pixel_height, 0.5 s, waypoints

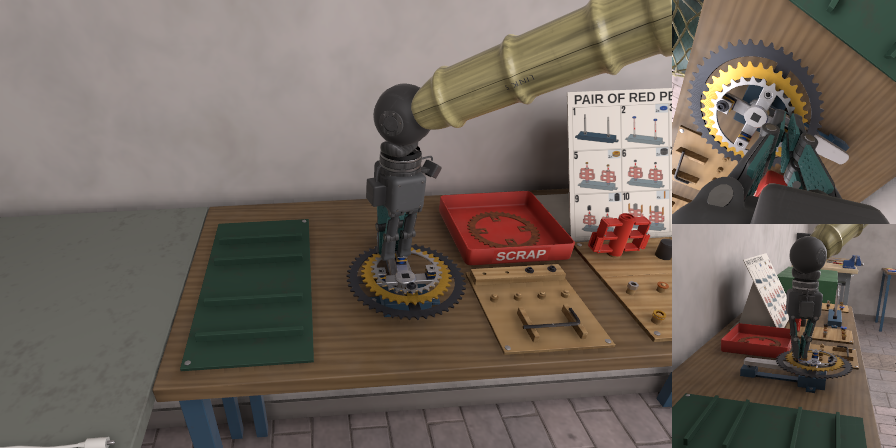R 90 464 642, -1 100 -1, -31 0 95, 8. Camera 558, -1 55 84, 100 2 0

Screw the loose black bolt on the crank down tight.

R393245095501494500515
